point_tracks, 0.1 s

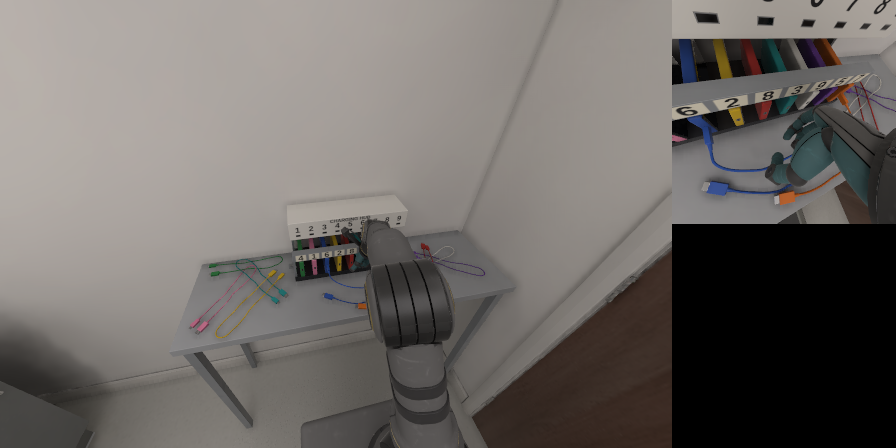R 65 149 737, -47 77 43, 59 -9 81, 13, tips 14 21 90, 14 57 92, 5 37 62. Base. Camera 1504, 0 -81 -59
0: (374.9, 241.6, 0.686)
1: (352.2, 269.7, 0.724)
2: (357.4, 267.2, 0.750)
3: (0.014, 0.021, 0.090)
4: (0.014, 0.057, 0.092)
5: (0.005, 0.037, 0.062)
base: (0.000, 0.000, 0.000)

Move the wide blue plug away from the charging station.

0: (352.4, 243.1, 0.673)
1: (340.1, 275.5, 0.716)
2: (345.2, 270.4, 0.744)
5: (0.005, 0.036, 0.063)
